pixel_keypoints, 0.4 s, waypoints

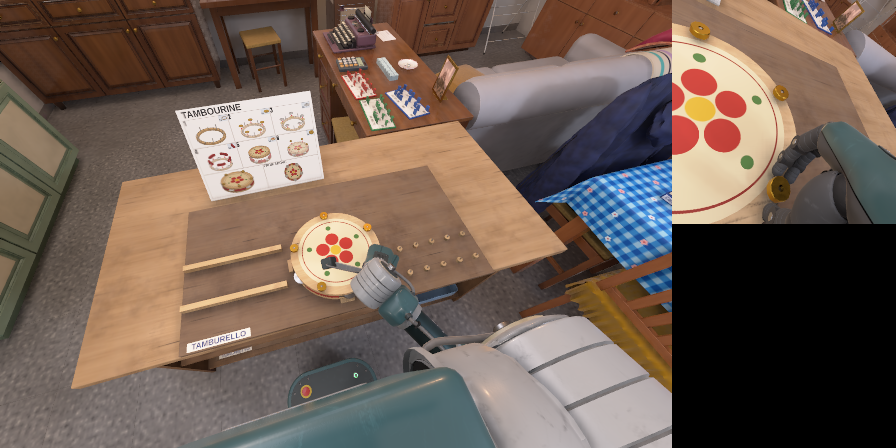R 96 127 683, 1 54 84, 34 -79 51, 27, tips 16 26 125, 23 67 125, 6 68 125, -10 43 56, -22 42 51. Base. Camera 722, 0 -54 -84

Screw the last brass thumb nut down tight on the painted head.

R540537498541578499528555500t499499500i500501500m500501500r500498506l500498505 B500500500
